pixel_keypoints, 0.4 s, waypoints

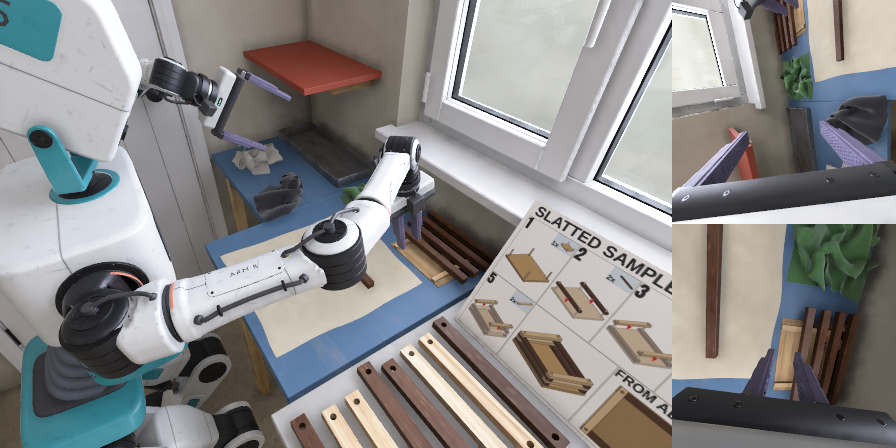R 178 36 931, 19 68 70, 83 -50 26, 35. L -159 -254 951, 70 17 69, -48 83 29, 128. Base. Camera 1452, -1 -77 -63

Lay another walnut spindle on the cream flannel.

R587476509583534513598518508 L393319500 B500500500
